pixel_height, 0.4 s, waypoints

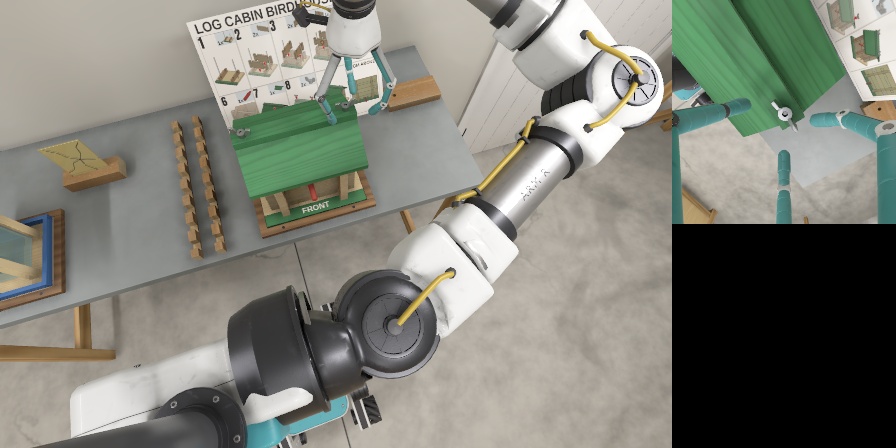R 13 543 457, -1 100 0, 73 0 68, 69, tips 0 -48 199, 23 27 197, -34 20 199. Base. Camera 792, -3 93 36, 100 3 0

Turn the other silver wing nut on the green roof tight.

R351093277500471499501t500506501i513494502m498501500 B500500500
